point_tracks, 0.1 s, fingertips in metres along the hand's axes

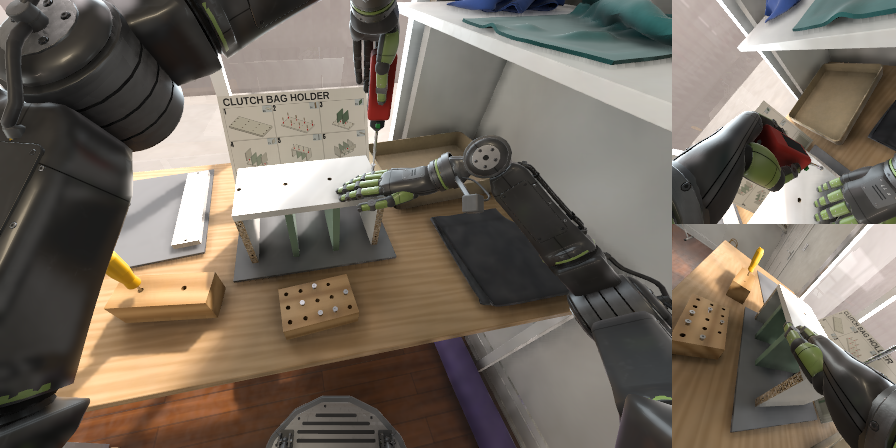R 102 -16 545, -22 61 76, -95 -33 -2, 30, tips 55 104 74, 27 143 97, 4 154 101, -18 144 98, -40 123 85. L 81 -242 452, 4 68 73, -23 72 -65, 35, tips 21 -23 124, 21 -74 126, 5 -72 125, -12 -65 122, -27 -68 109. Base. Head 0 47. Camera 525, 0 -68 -73
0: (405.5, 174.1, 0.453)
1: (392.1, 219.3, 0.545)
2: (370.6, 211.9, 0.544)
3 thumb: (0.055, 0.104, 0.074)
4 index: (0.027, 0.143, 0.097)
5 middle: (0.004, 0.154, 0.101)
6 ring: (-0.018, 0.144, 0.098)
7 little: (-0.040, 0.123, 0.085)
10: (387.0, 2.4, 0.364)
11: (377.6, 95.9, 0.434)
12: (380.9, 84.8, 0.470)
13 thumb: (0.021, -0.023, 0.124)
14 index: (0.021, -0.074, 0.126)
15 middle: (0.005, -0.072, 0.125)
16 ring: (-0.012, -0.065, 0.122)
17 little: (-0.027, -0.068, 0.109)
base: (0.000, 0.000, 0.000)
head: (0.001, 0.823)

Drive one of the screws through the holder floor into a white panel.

0: (398.7, 182.2, 0.471)
1: (390.0, 225.9, 0.558)
2: (374.7, 222.0, 0.561)
4 index: (0.027, 0.132, 0.107)
5 middle: (0.006, 0.127, 0.123)
6 ring: (-0.017, 0.136, 0.106)
10: (386.7, 10.9, 0.373)
11: (377.6, 99.7, 0.447)
12: (380.2, 91.7, 0.473)
13 thumb: (0.017, -0.067, 0.103)
14 index: (0.020, -0.046, 0.118)
15 middle: (0.005, -0.057, 0.120)
16 ring: (-0.012, -0.062, 0.121)
head: (-0.001, 0.822)
